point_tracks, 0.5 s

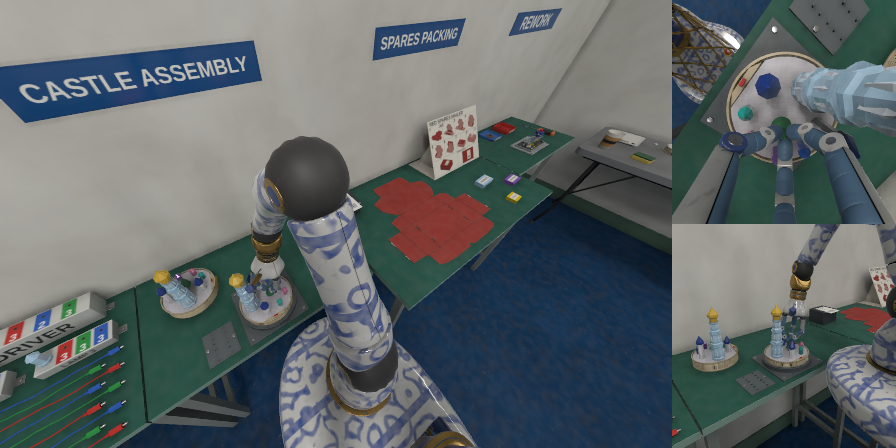R -213 198 709, -17 75 64, -70 -55 46, 5, tips 0 -10 146, 10 6 147, -8 6 145. Base. Camera 740, 0 -68 -73
0: (266.9, 261.0, 0.633)
1: (269.8, 288.2, 0.704)
2: (265.4, 282.8, 0.715)
3: (0.000, -0.010, 0.146)
4: (0.010, 0.006, 0.147)
5: (-0.008, 0.006, 0.145)
base: (0.000, 0.000, 0.000)

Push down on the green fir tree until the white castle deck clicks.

0: (267.6, 264.4, 0.647)
1: (270.2, 290.4, 0.718)
2: (266.8, 286.2, 0.728)
3: (0.000, -0.005, 0.144)
4: (0.002, 0.001, 0.142)
5: (-0.003, 0.002, 0.143)
